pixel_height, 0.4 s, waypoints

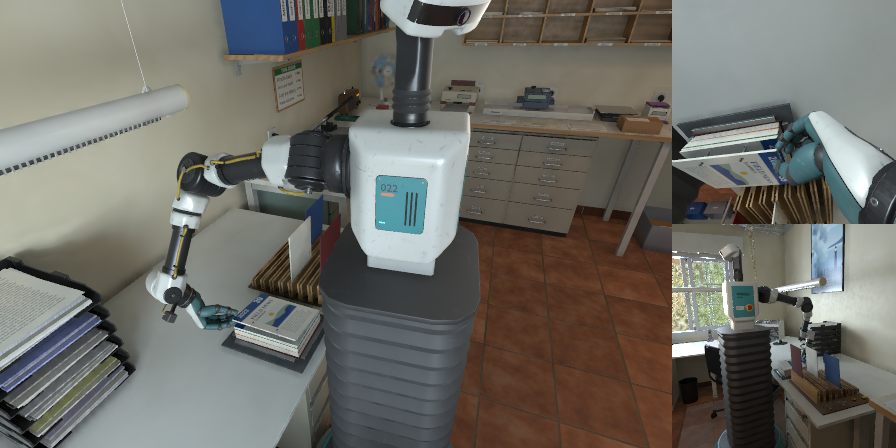R -333 780 799, 91 31 28, -32 95 -2, 14, tips 14 32 124, 22 59 124, 5 62 125, -13 63 122, -28 62 109. Base. Camera 864, -2 51 86, 100 4 0

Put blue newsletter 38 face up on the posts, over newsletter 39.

R219322105481481496501t501501500i499502500m500499500r500499500l500501501 B500500500
